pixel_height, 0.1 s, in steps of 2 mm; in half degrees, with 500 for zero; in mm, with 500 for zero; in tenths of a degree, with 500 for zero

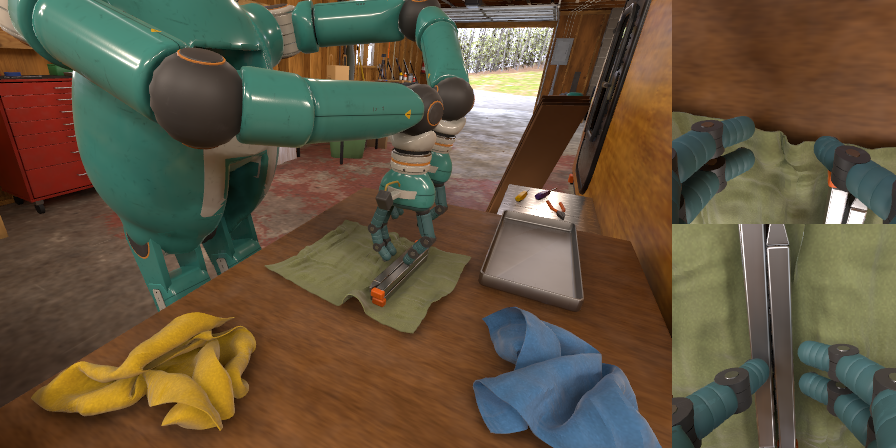R 117 295 541, -1 100 0, -83 -1 56, 18, tips 0 -18 146, 12 17 147, -12 17 147. L 161 283 678, -17 98 10, 81 20 -55, 38, tips 0 28 145, 12 -27 147, -12 -27 147. Base. Camera 1138, 1 41 91, 100 -3 0

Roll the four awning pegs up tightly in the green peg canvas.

R398251422500500500506t500497500i500503500m500502499 L417215429498499497491t500496500i500505500m500506500
